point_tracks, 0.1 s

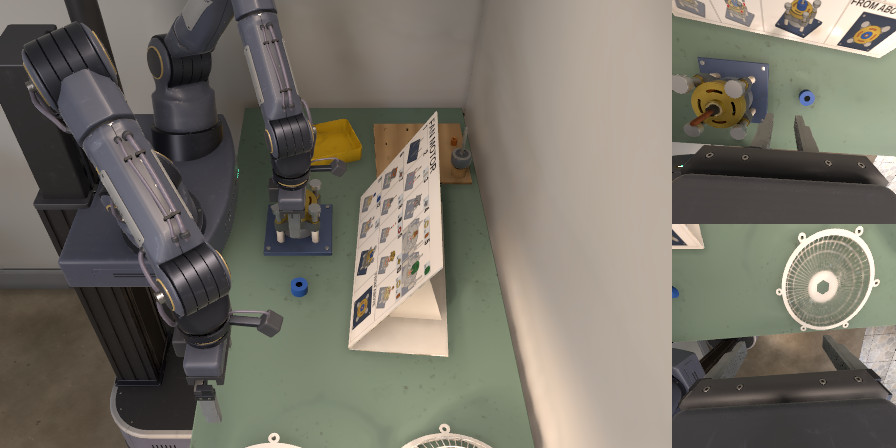R -168 219 937, 0 69 73, 0 73 -69, 110. L -81 1 1300, 1 69 72, 0 72 -69, 30. Base. Camera 1086, 0 -69 -73
0: (205.8, 328.1, 0.849)
1: (223.3, 337.2, 0.981)
2: (212.1, 417.8, 0.892)
10: (291.4, 179.0, 1.213)
11: (294.0, 232.8, 1.282)
12: (295.1, 214.8, 1.317)
base: (0.000, 0.000, 0.000)

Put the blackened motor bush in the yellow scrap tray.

0: (205.7, 328.0, 0.849)
1: (223.3, 337.3, 0.981)
2: (212.1, 417.8, 0.892)
10: (291.3, 147.5, 1.230)
11: (293.8, 202.0, 1.300)
12: (294.8, 184.9, 1.334)
